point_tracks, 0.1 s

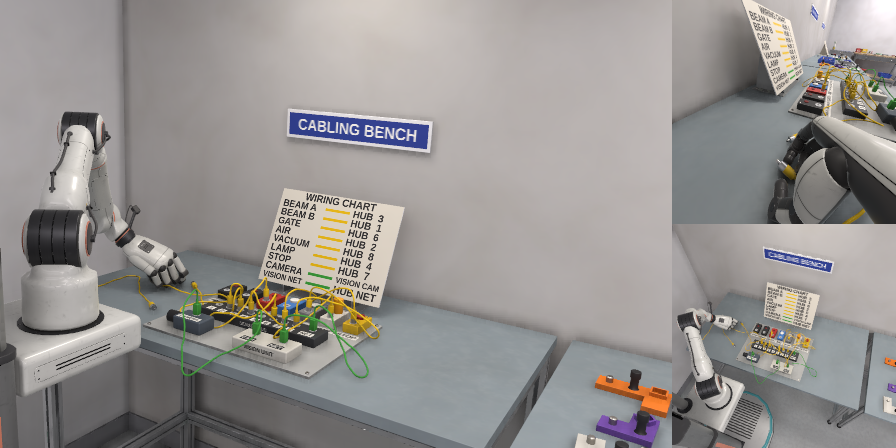R -522 184 2070, 15 76 63, 91 14 -39, 13, tips 24 42 155, 25 92 157, 9 62 105, -14 57 94, -30 56 85. Base. Camera 671, 6 -97 -22
0: (157.3, 253.3, 1.995)
1: (165.3, 280.3, 2.077)
2: (173.9, 282.2, 2.064)
3: (0.024, 0.042, 0.155)
4: (0.025, 0.092, 0.157)
5: (0.009, 0.062, 0.105)
6: (-0.014, 0.057, 0.094)
7: (-0.030, 0.056, 0.085)
base: (0.000, 0.000, 0.000)

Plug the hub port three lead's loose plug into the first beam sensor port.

0: (157.4, 253.1, 1.995)
1: (165.3, 280.1, 2.076)
2: (173.9, 282.0, 2.063)
3: (0.025, 0.042, 0.155)
5: (0.009, 0.062, 0.104)
